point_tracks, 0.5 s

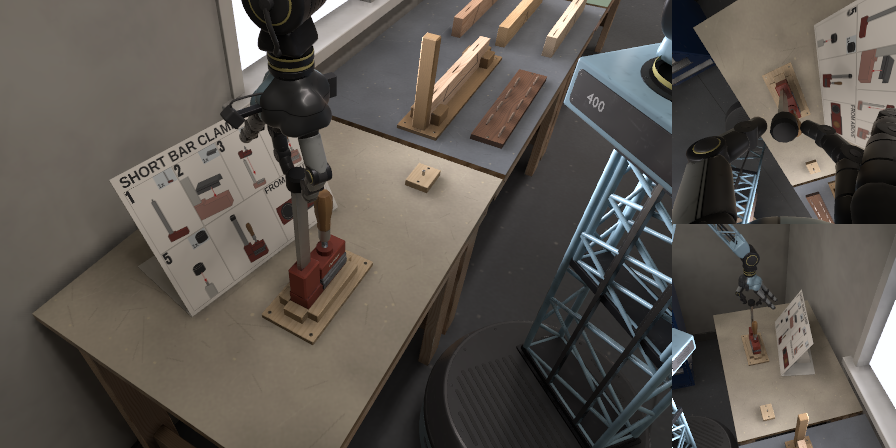R -58 -74 787, -1 71 71, -52 -61 60, 45, tips 0 -35 176, 30 122 160, 0 33 178, -30 124 158. Camera 837, 0 -71 -71
0: (292.9, 106.0, 0.702)
1: (307.4, 186.3, 0.767)
2: (287.1, 162.8, 0.806)
3: (0.000, -0.035, 0.176)
4: (0.030, 0.122, 0.160)
5: (0.000, 0.033, 0.178)
6: (-0.030, 0.124, 0.158)

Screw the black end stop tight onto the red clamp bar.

0: (293.0, 105.7, 0.702)
1: (304.6, 182.9, 0.772)
2: (289.8, 165.5, 0.802)
3: (0.000, -0.025, 0.176)
4: (0.030, 0.125, 0.157)
5: (0.000, 0.024, 0.178)
6: (-0.030, 0.125, 0.157)
